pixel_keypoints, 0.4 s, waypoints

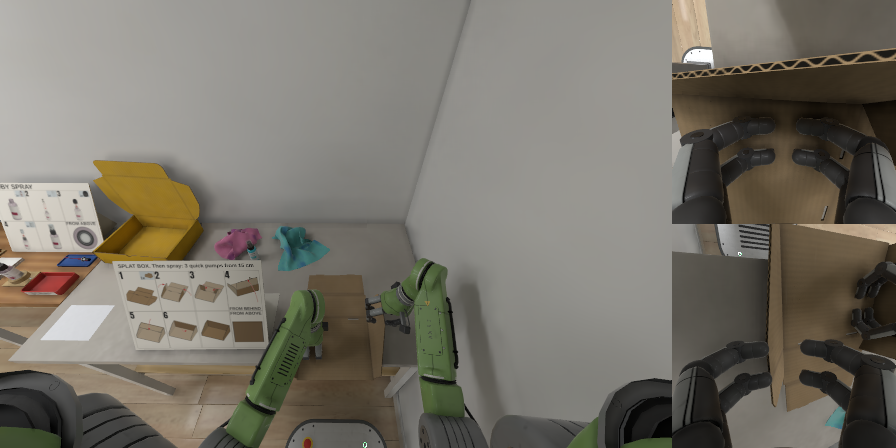R 135 296 711, -36 66 66, -93 -26 -25, 30, tips 18 -22 129, 18 24 131, -18 24 130, -18 -21 128. L -71 383 733, 0 71 71, -3 -70 71, 19, tips 18 19 127, 18 -16 126, -18 -16 126, -18 17 127. Base. Camera 781, 0 -72 -70

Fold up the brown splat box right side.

R543611493531638492519636496t500502502i500500501m500500500r500499502 L475654509478663512477688500t500504504i500494504m500495504r500506504 B500500500
